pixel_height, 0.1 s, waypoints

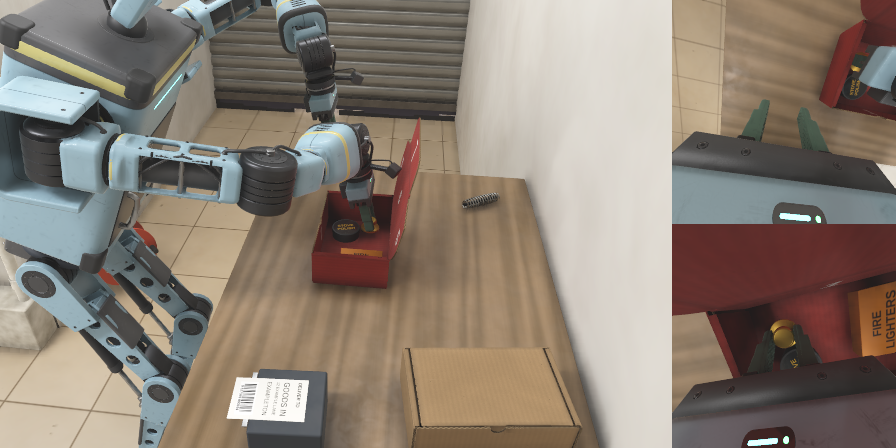R 82 761 1093, 24 97 -4, -13 0 -99, 27. L -6 635 1264, 19 98 -3, -13 0 -99, 41. Base. Camera 799, 0 58 82, 100 -1 0

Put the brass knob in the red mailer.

R368226021500500500496 L331137163 B500500500
